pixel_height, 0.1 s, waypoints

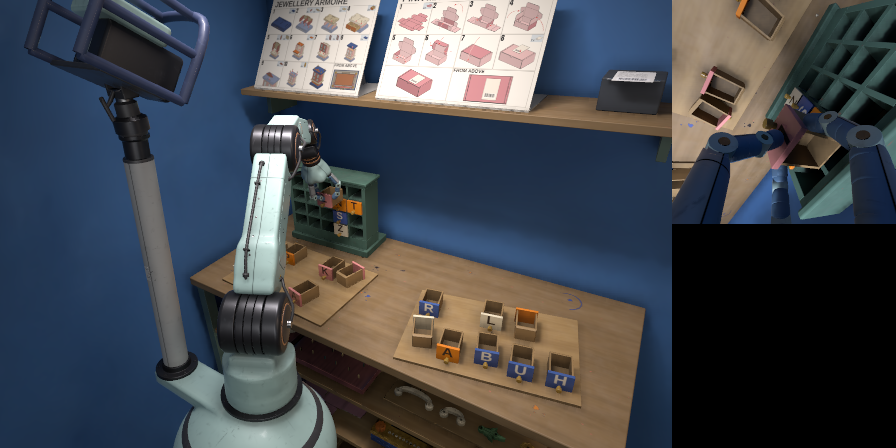R -77 611 1354, 17 94 28, 51 -33 79, 35, tips 0 -9 141, 31 12 146, -31 12 145. Base. Camera 871, -3 47 88, 100 6 0

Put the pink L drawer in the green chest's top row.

R324195261502500499485t500503499i478495493m522496493 B500501500
